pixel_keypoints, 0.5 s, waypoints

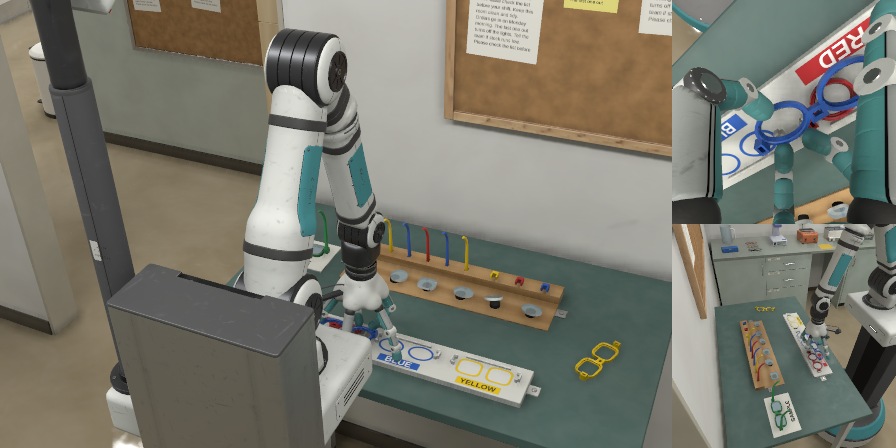R 50 214 1675, 2 83 55, 46 -50 73, 35, tips 0 -27 133, 97 -32 142, 14 20 133, -15 20 133, -90 -29 145. Base. Camera 1146, -5 -83 -55

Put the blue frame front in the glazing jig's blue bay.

R583605486577687489585667483t500505497i503499498m499497498r502498498l500500500 B500500500
